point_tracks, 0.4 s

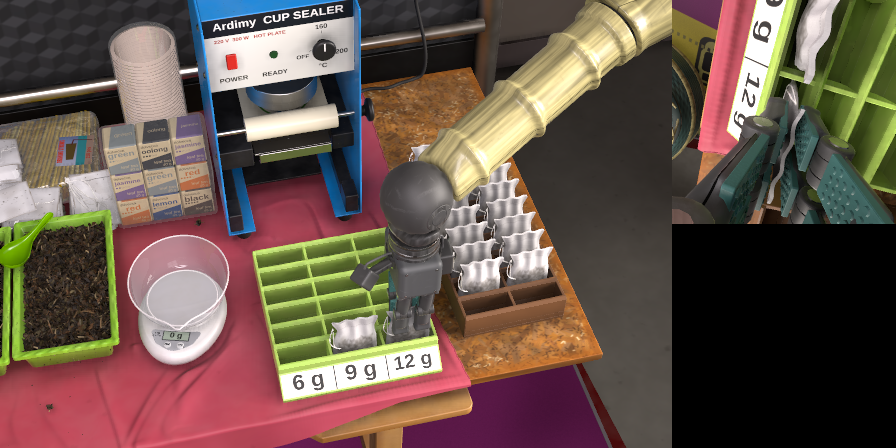R 98 122 1495, 1 66 75, -21 -73 65, 8. Base. Camera 1274, -2 -67 -74
0: (411.8, 256.8, 1.405)
1: (411.1, 322.8, 1.486)
2: (405.7, 306.4, 1.504)
base: (0.000, 0.000, 0.000)

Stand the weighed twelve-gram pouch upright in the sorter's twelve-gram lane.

0: (411.6, 257.2, 1.404)
1: (412.1, 325.8, 1.482)
2: (404.7, 303.2, 1.507)
